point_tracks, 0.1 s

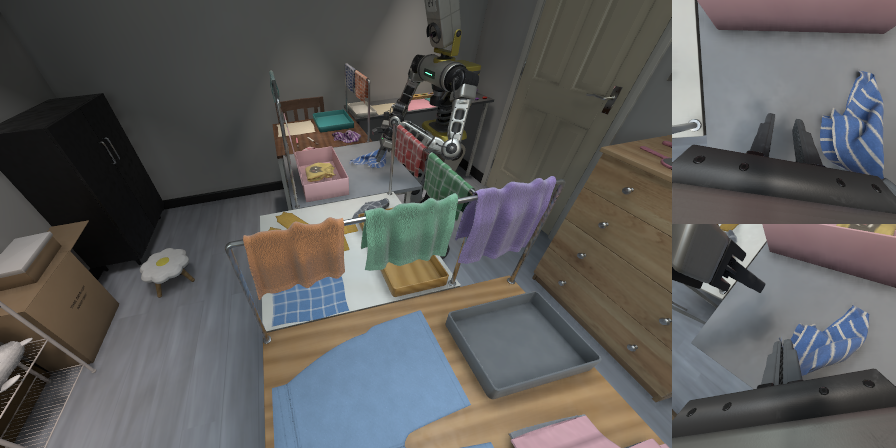R 280 -454 1580, -36 93 8, -80 -35 50, 2. L 224 -348 1486, -33 71 62, 3 -65 76, 26. Base. Camera 1583, -6 -77 -64
0: (392.5, 122.2, 1.571)
1: (386.3, 143.0, 1.575)
2: (382.9, 142.2, 1.585)
10: (387.3, 136.9, 1.412)
11: (376.9, 155.3, 1.503)
12: (377.6, 159.4, 1.468)
base: (0.000, 0.000, 0.000)

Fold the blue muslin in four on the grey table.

0: (395.0, 123.5, 1.581)
1: (388.9, 144.2, 1.585)
2: (385.3, 143.3, 1.596)
10: (385.0, 136.4, 1.425)
11: (375.6, 154.9, 1.517)
12: (376.6, 159.0, 1.482)
